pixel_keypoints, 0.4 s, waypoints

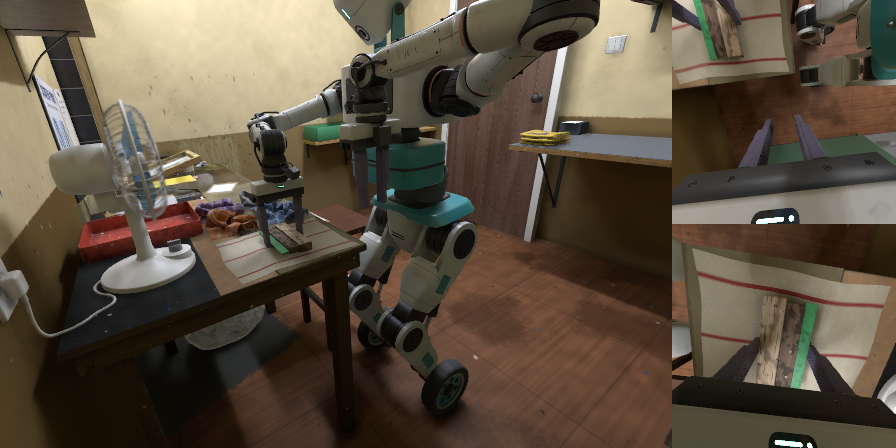R -144 38 885, 6 92 38, -84 25 -48, 86. L 82 -55 712, 7 92 38, 83 -26 49, 40. Base. Camera 1134, -6 -92 -38

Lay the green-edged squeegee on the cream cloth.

R442459502463513499432528504 L534381504546458503524467505 B500500500
